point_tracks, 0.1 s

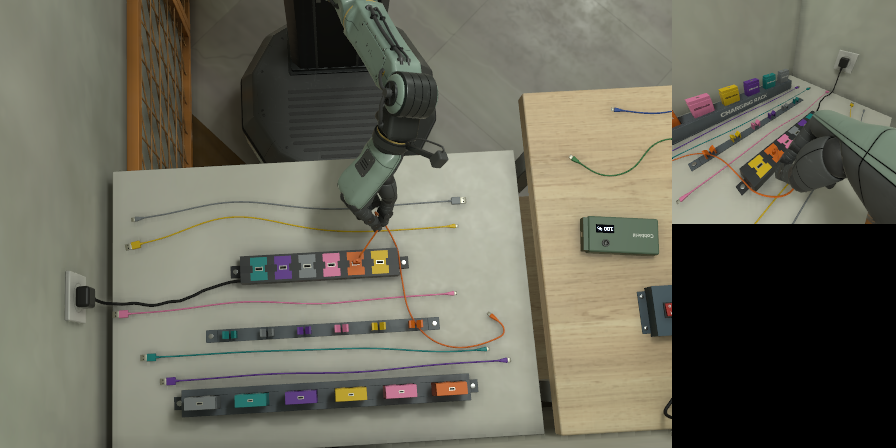R 83 -7 1341, 28 54 79, -88 48 -1, 0, tips 19 56 147, 21 70 152, 8 54 76, -14 52 68. Base. Camera 2269, 0 -20 -98
0: (364.1, 179.9, 1.246)
1: (385.7, 216.4, 1.341)
2: (376.0, 221.6, 1.341)
3: (0.019, 0.056, 0.147)
4: (0.021, 0.070, 0.152)
5: (0.008, 0.054, 0.076)
6: (-0.014, 0.052, 0.068)
base: (0.000, 0.000, 0.000)

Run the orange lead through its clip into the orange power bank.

0: (371.9, 172.1, 1.234)
1: (394.4, 208.0, 1.330)
2: (385.0, 214.0, 1.329)
3: (0.021, 0.067, 0.143)
4: (0.025, 0.044, 0.143)
6: (-0.014, 0.051, 0.067)
base: (0.000, 0.000, -0.001)
